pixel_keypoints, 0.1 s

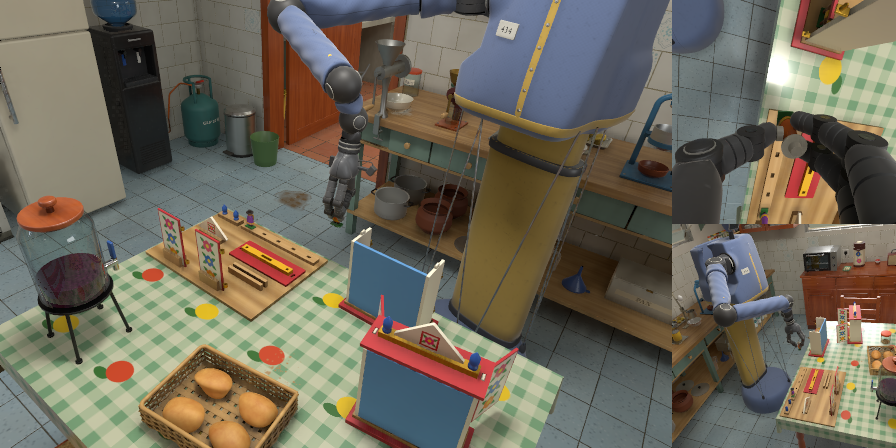R 9 -35 1310, -14 90 41, -44 31 -84, 12, tips 0 -18 176, 15 16 178, -15 17 178. Base. Camera 880, 6 -84 -55

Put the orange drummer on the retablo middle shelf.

R529424480523484476522487483t500511496i500492497m500491497
